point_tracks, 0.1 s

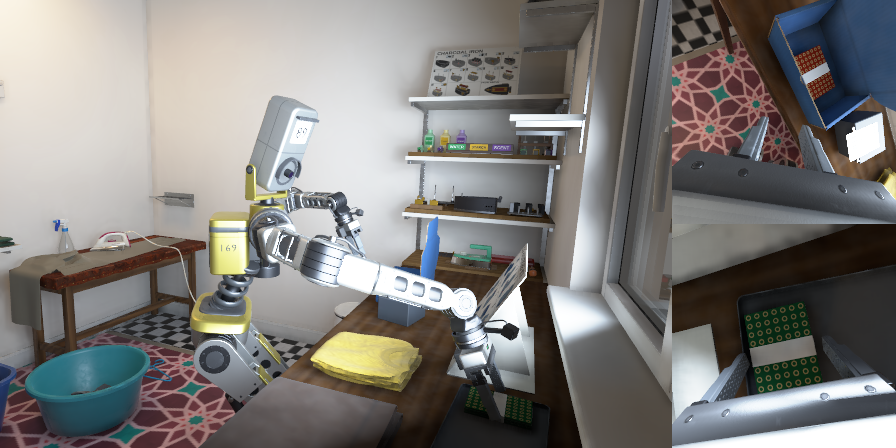R 327 356 872, 37 93 -5, -43 13 -89, 102. L 85 106 1610, 39 92 8, 43 -11 -90, 44. Base. Camera 507, 3 -99 -16
0: (472.6, 342.4, 0.878)
1: (498.1, 383.9, 0.926)
2: (492.5, 413.4, 0.817)
10: (345.1, 222.1, 1.601)
11: (361.6, 250.9, 1.582)
12: (353.5, 251.6, 1.639)
base: (0.000, 0.000, 0.000)

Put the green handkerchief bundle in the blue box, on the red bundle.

0: (472.6, 342.3, 0.878)
1: (497.6, 386.9, 0.914)
2: (493.3, 409.4, 0.830)
